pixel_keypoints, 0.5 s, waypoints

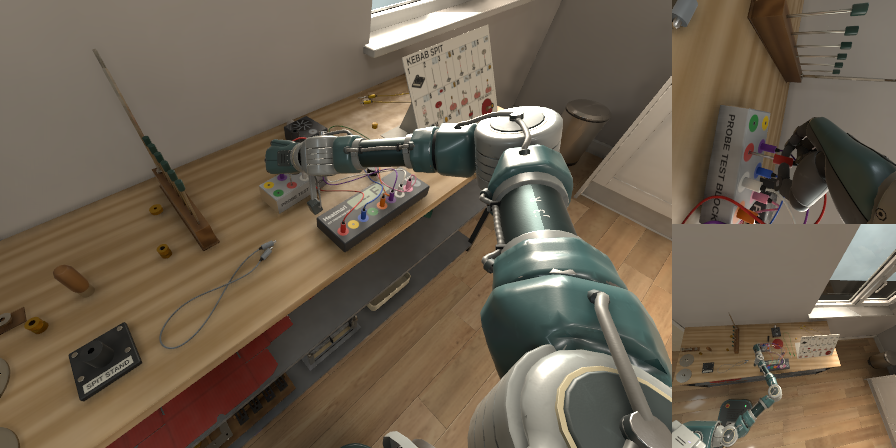R -123 -149 787, 3 -16 99, -100 -2 2, 1, tips 16 35 106, 19 56 108, 6 45 63, -10 43 56, -22 41 51. Base. Camera 599, 0 -65 -76

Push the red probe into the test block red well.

R444415496457417497452417497t506527481i506475480m500500500r499501500l500501499 B500500500
